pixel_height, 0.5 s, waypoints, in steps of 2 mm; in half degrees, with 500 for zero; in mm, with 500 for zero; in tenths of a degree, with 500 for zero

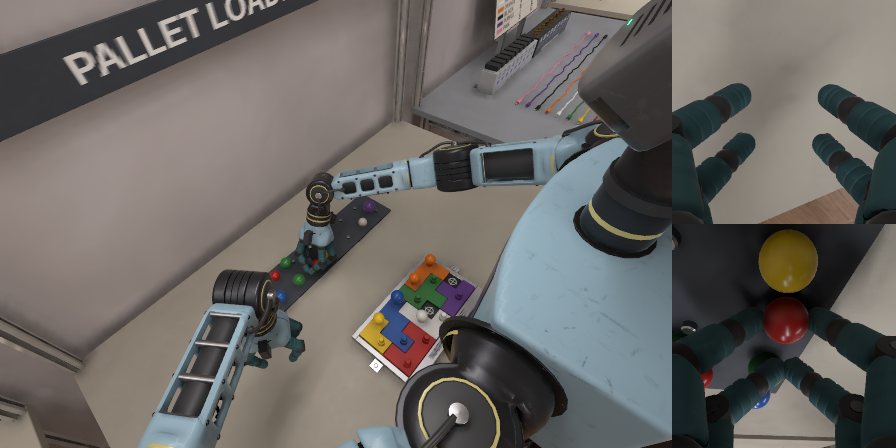R -123 760 505, -20 91 -37, 88 0 -48, 23, tips 19 -18 131, 19 21 131, -19 6 130, -19 -6 130. L -165 642 238, 0 100 0, 98 0 20, 40, tips 18 28 131, 19 -28 131, -19 -28 131, -19 28 131. Base. Camera 1651, -6 76 65, 100 8 0

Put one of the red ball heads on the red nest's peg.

R313257471500499500485t500507498i500488496m500492497r500508497 L276349505t500500500i500500500m500500500r500501500 B500500500
